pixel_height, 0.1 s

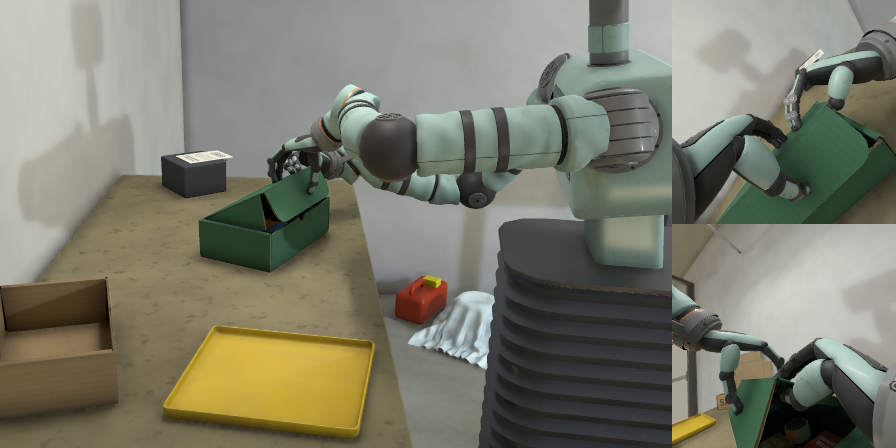R -56 397 1408, -14 20 -97, -83 -56 0, 1, tips -2 33 101, 16 43 103, 4 51 105. L -64 409 1365, -16 98 9, 87 18 -45, 58, tips 12 -4 104, 18 -74 105, 3 -76 105. Base. Camera 537, 1 34 94, 100 -4 0

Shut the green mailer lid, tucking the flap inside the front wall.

R299169141501500500499t517531484i501486493m500491495 L292184124502500504482t501494500i500506500m500502500 B500500500
